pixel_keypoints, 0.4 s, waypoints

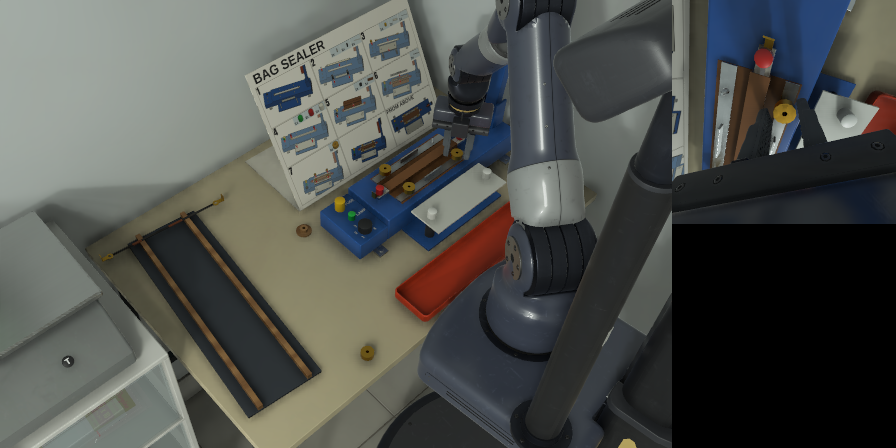R 249 -151 1563, 0 64 77, 97 19 -16, 31. Base. Camera 1185, 0 -65 -76

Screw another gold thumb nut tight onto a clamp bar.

R626323500610397491627382509 B500500500
